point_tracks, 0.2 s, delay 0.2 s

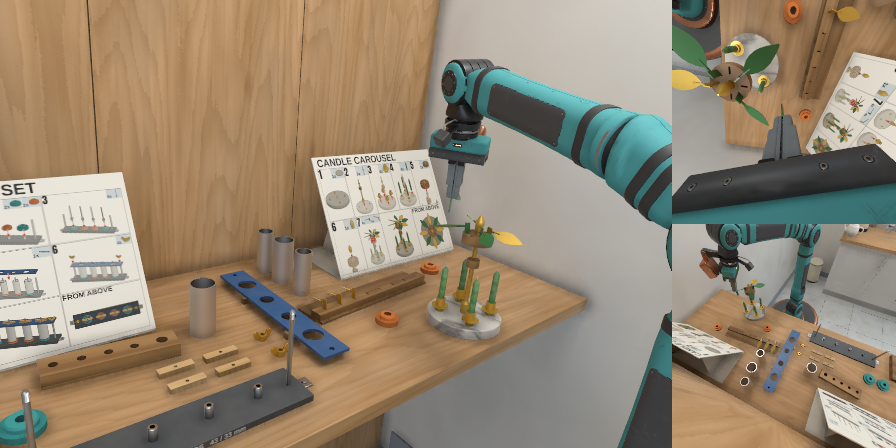R 244 -68 1072, -3 90 44, -91 -21 36, 1. Camera 517, 8 -94 -32
0: (460.2, 134.4, 1.019)
1: (457.0, 191.5, 1.068)
2: (447.2, 189.6, 1.075)

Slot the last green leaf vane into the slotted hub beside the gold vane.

0: (483.7, 116.5, 0.971)
1: (483.9, 178.6, 1.009)
2: (477.0, 176.1, 1.025)
